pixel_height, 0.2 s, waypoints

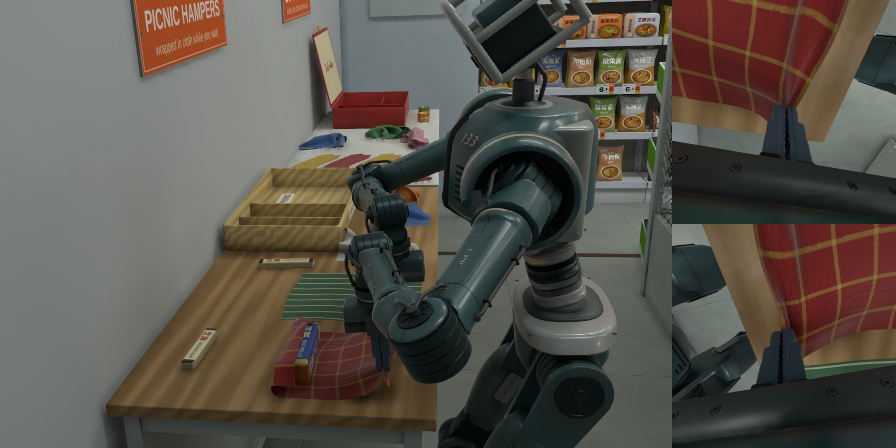R 97 633 1245, 9 100 -2, -99 9 14, 2. L 54 644 1080, 7 100 0, 99 -7 -14, 2. Base. Camera 706, -1 34 94, 100 4 0

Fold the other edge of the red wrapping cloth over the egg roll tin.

R393301096500500496498 L377352080499500497498 B500500500
